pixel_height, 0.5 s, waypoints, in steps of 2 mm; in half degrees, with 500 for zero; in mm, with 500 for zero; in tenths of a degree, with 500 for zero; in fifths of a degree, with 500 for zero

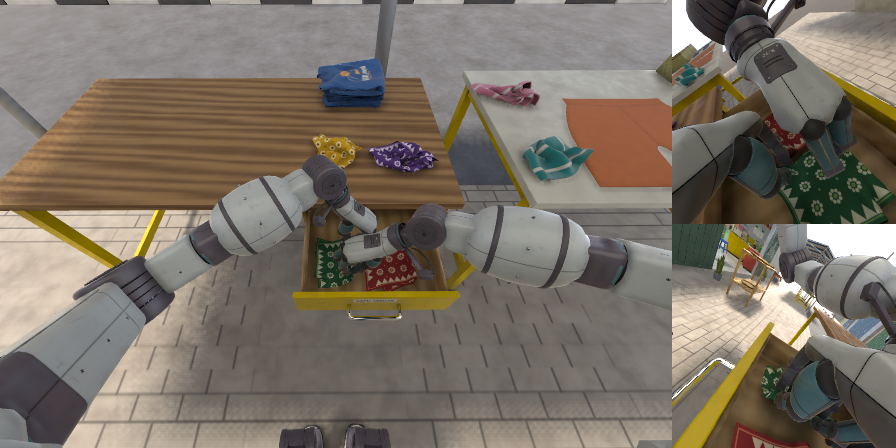R 45 670 305, -18 98 4, -98 -18 4, 0, tips 24 51 151, 30 71 155, 6 71 154. L 45 671 392, -18 98 -2, -98 -18 4, 0, tips 22 -52 151, 31 -70 154, 6 -67 152. Base. Head 0 56. Camera 1407, 0 83 56, 100 0 0

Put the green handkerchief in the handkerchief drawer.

R358270361499499498500t501520492i499482493m500493497 L357243360500500497500t502481492i498516494m500504498 B500500500 E500500
